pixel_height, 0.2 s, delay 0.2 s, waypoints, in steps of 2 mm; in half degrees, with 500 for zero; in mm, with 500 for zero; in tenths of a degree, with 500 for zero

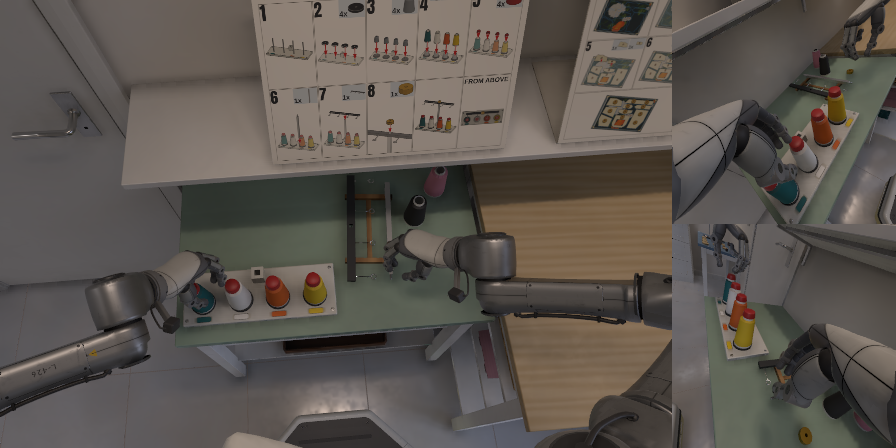R 131 1022 352, -23 97 -11, -77 -11 63, 20, tips 16 34 133, 25 71 135, 7 69 135, -11 43 70. L -254 980 296, 18 98 -8, -42 0 -91, 33, tips 14 -26 134, 26 -75 135, 6 -75 135, -11 -43 71. Base. Camera 1884, 0 91 41, 100 0 0

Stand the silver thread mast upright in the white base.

R396255412512469498507t499495502i501501500m500502501r500500502 L200296452493500485499t500500499i500500500m500500500r500500500 B500500500
